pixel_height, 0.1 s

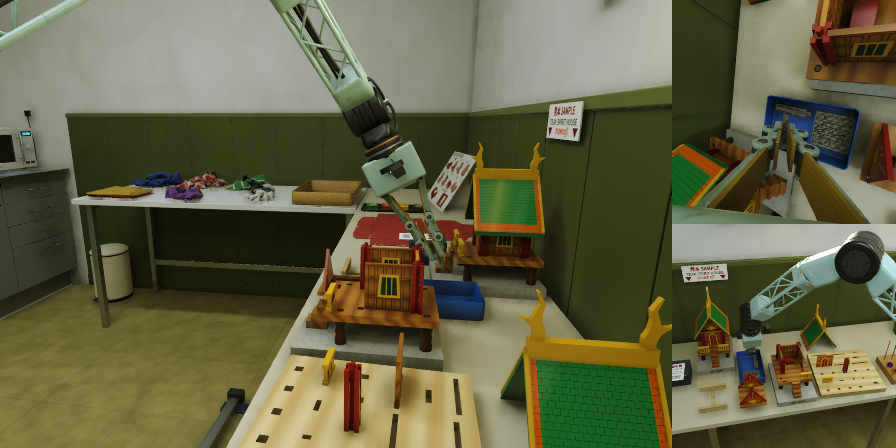R 221 281 937, 46 88 -9, -87 47 13, 8. Camera 427, 0 23 97, 100 0 0

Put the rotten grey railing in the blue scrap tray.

R446259112500499489492
